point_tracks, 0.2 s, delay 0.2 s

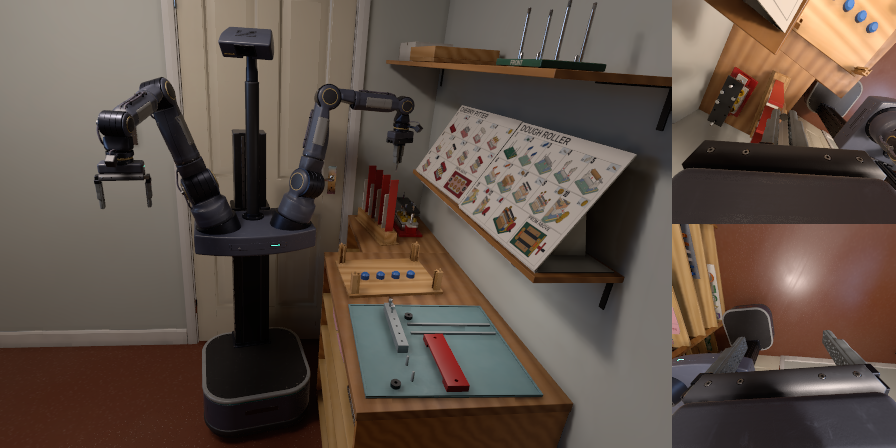R -598 -59 1187, -6 93 37, -96 5 -29, 110. L 258 -268 1748, -7 93 36, -80 17 -58, 12. Base. Camera 772, 7 -93 -37
0: (120.1, 161.1, 1.143)
1: (150.1, 201.5, 1.206)
2: (99.9, 203.2, 1.168)
10: (400.0, 130.2, 1.705)
11: (393.8, 159.4, 1.739)
12: (399.2, 158.8, 1.757)
base: (0.000, 0.000, 0.000)

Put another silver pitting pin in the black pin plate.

0: (120.3, 161.2, 1.142)
1: (150.3, 201.7, 1.205)
2: (100.0, 203.4, 1.167)
10: (406.3, 132.8, 1.803)
11: (400.8, 160.3, 1.840)
12: (405.0, 159.7, 1.855)
